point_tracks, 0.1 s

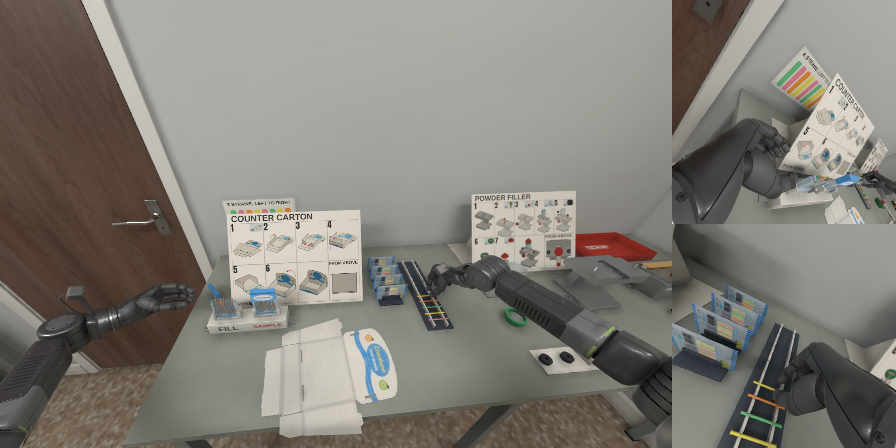R 311 217 733, -21 82 54, 0 -55 83, 2, tips 15 35 125, 16 59 126, 6 43 74, -10 40 66, -21 39 59. L -414 204 617, 98 10 19, 13 41 -90, 30, tips 15 -24 125, 21 -69 126, 4 -69 125, -12 -70 122, -27 -72 109. Base. Camera 1438, 0 -84 -54
0: (447.7, 263.1, 0.668)
1: (431.2, 292.1, 0.724)
2: (428.8, 286.9, 0.742)
3: (0.015, 0.035, 0.125)
4: (0.016, 0.059, 0.126)
5: (0.006, 0.043, 0.074)
6: (-0.010, 0.040, 0.066)
7: (-0.021, 0.039, 0.059)
10: (134.8, 295.5, 0.595)
11: (180.3, 303.8, 0.595)
12: (188.8, 290.9, 0.640)
13: (0.015, -0.024, 0.125)
14: (0.021, -0.069, 0.126)
15: (0.004, -0.069, 0.125)
16: (-0.012, -0.070, 0.122)
17: (-0.027, -0.072, 0.109)
base: (0.000, 0.000, 0.000)

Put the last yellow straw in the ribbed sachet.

0: (447.3, 263.7, 0.669)
1: (430.9, 292.6, 0.725)
2: (428.6, 287.3, 0.743)
3: (0.015, 0.034, 0.125)
4: (0.016, 0.060, 0.126)
5: (0.006, 0.043, 0.073)
10: (134.8, 295.5, 0.595)
11: (180.3, 303.7, 0.595)
12: (188.7, 290.9, 0.640)
13: (0.015, -0.025, 0.125)
17: (-0.027, -0.071, 0.109)
